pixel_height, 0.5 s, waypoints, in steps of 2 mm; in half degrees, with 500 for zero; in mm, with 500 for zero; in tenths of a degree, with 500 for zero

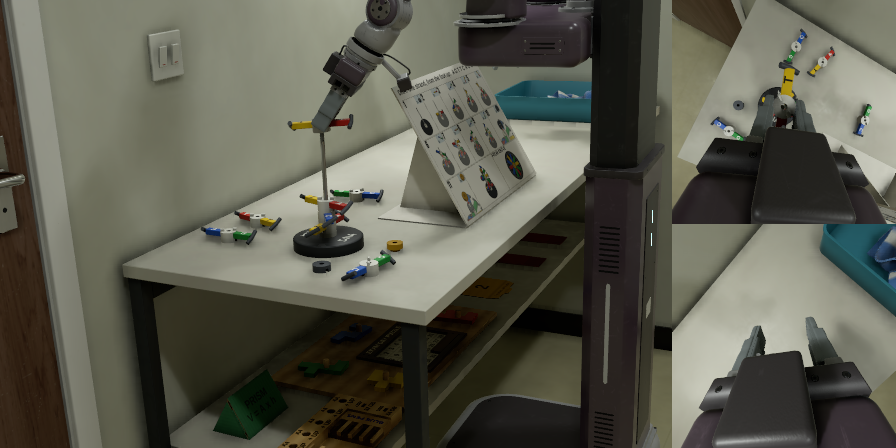R 428 346 2500, -23 80 55, 92 0 39, 60. L -40 314 1657, -55 83 10, 20 1 98, 30. Base. Camera 1350, -2 29 96, 100 6 0

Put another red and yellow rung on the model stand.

R505061502 L322126512500500500470 B500500500
